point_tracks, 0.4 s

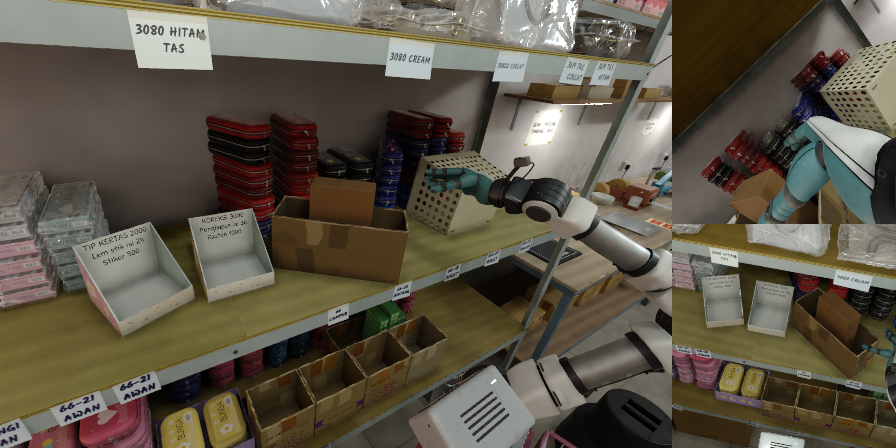R 234 -104 790, -98 4 19, 16 -45 88, 96, tips 15 -11 123, 21 103 125, 4 105 126, -13 106 121. Camera 567, 7 -88 -47
0: (484.9, 176.9, 0.767)
1: (434.5, 188.5, 0.739)
2: (429.6, 172.6, 0.841)
3: (0.015, -0.011, 0.123)
4: (0.021, 0.103, 0.125)
5: (0.004, 0.105, 0.126)
6: (-0.013, 0.106, 0.121)

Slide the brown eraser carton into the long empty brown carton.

done
